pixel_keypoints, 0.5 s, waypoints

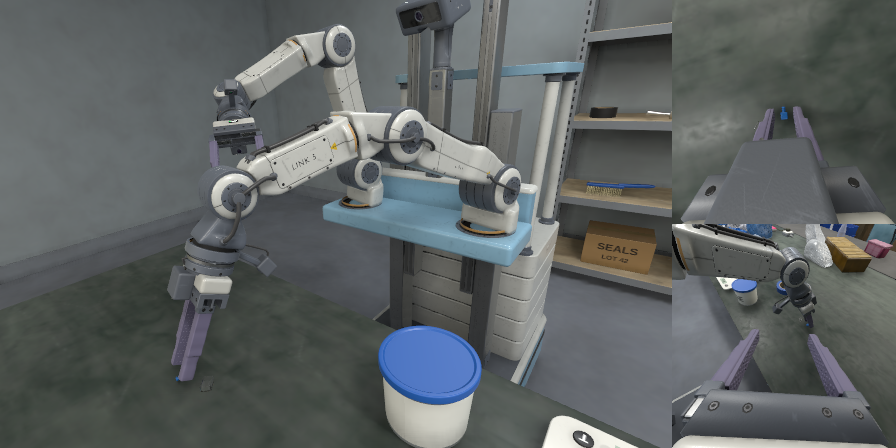R -176 -97 639, 24 76 -61, -97 17 -18, 72. L -210 191 481, -28 96 9, -61 -25 75, 27. Camera 363, -5 -93 -36

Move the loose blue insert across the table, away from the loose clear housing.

R399362501429415500378425500 L371592506345701503354727510
